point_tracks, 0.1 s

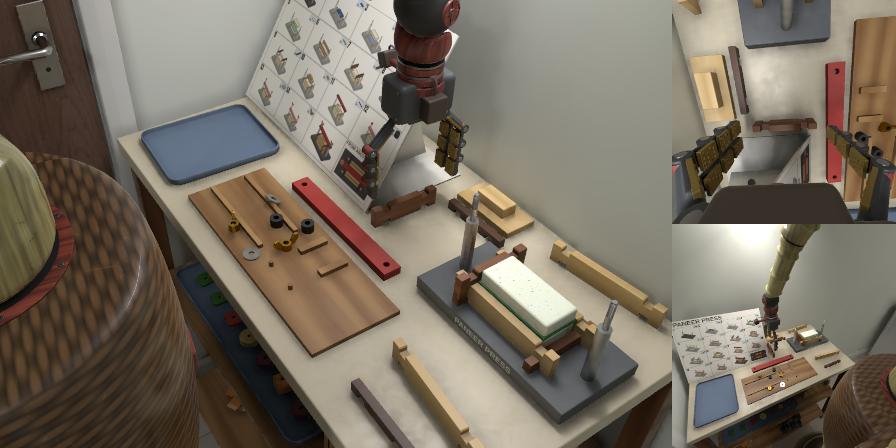R 111 -67 1084, -1 76 66, -86 33 -39, 123. Camera 732, 0 -75 -66
0: (414.9, 110.1, 1.005)
1: (446.6, 164.3, 1.112)
2: (368.6, 193.4, 1.056)

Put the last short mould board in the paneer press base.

0: (413.8, 116.0, 1.011)
1: (445.4, 169.1, 1.118)
2: (367.9, 198.5, 1.062)
